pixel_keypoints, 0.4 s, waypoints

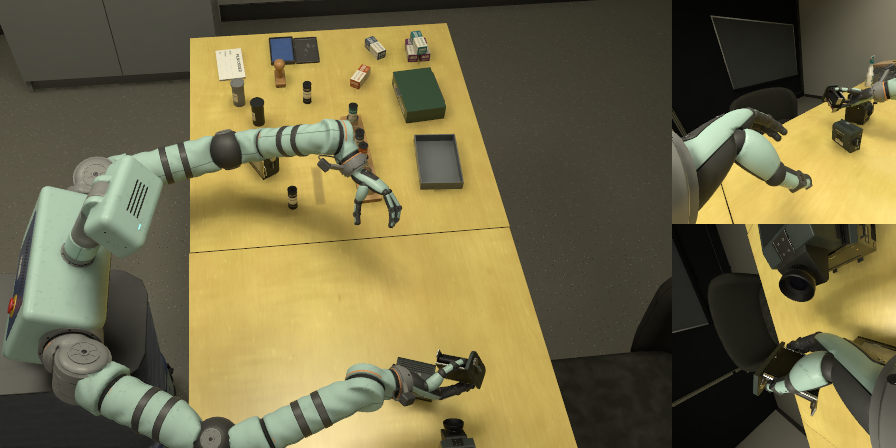R 242 277 1471, 83 -55 8, 39 68 62, 58, tips 14 26 107, 19 97 101, 2 95 105. L 84 -6 1646, -1 98 19, -95 -7 29, 62, tips 13 -2 105, 17 -76 106, 3 -76 105. Camera 2258, 2 -60 -80

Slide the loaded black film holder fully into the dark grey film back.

R580766505626699509634726503t501517496i500495502m501487502 L539412501518493501558496500t500500500i500500500m500500500
